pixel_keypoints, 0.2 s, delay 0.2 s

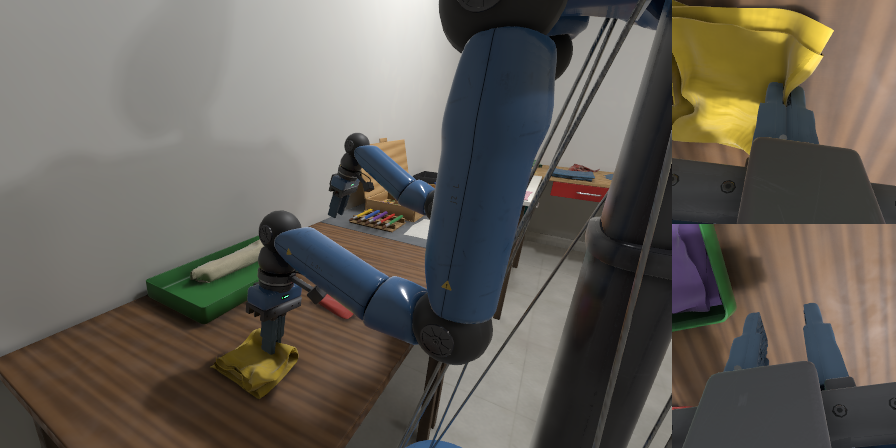R 1 -40 1135, -27 85 44, 54 -24 81, 31. L -123 229 670, -11 97 23, 60 -11 79, 4. Base. Camera 456, 4 -95 -32

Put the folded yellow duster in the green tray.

R510430500 L435574470434659474426664480 B500500500
